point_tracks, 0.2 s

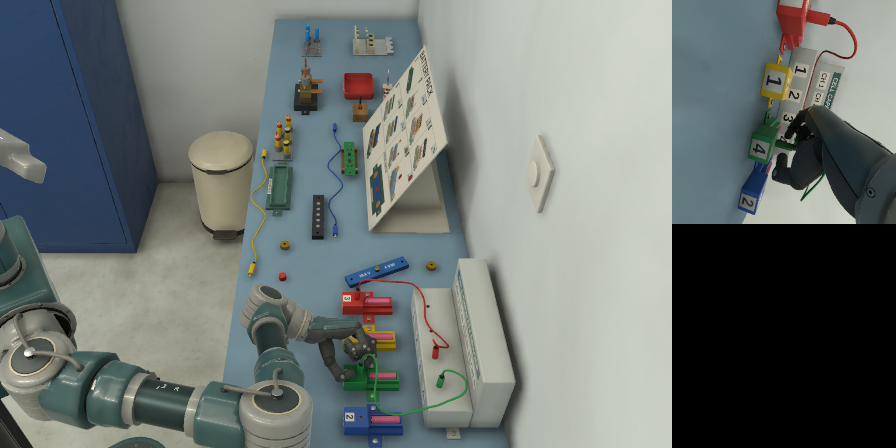R 50 276 1157, 53 84 -13, 79 -43 43, 13, tips 16 27 106, 17 66 108, 6 43 69, -10 42 60, -22 40 54. Base. Camera 1040, 1 -72 -69
0: (327.8, 316.7, 1.173)
1: (355.3, 377.0, 1.150)
2: (369.1, 367.4, 1.164)
3: (0.016, 0.027, 0.106)
4: (0.017, 0.066, 0.108)
5: (0.006, 0.043, 0.069)
6: (-0.010, 0.042, 0.060)
7: (-0.022, 0.040, 0.054)
base: (0.000, 0.000, 0.000)

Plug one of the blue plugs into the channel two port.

0: (323.8, 308.6, 1.170)
1: (351.4, 368.9, 1.147)
2: (365.1, 359.4, 1.161)
3: (0.017, 0.027, 0.107)
5: (0.006, 0.043, 0.073)
6: (-0.010, 0.042, 0.063)
7: (-0.022, 0.040, 0.056)
